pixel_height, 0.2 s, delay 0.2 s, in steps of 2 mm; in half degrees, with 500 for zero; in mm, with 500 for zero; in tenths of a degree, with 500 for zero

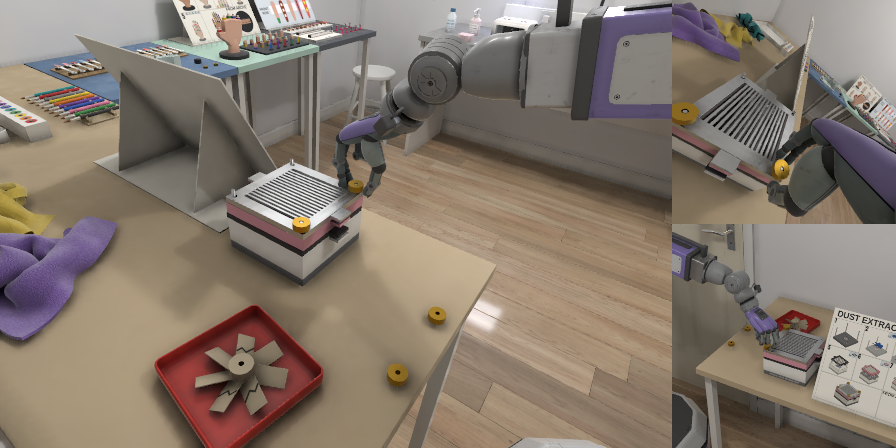R 49 339 590, 2 100 0, -73 2 69, 32, tips 15 24 122, 23 71 123, 6 71 123, -8 31 77, -18 32 69. Base. Camera 1216, 3 58 81, 100 -5 0

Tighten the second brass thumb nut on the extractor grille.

R355182439499411502501t500500500i500500500m500500500r500500500l500500501 B500500500
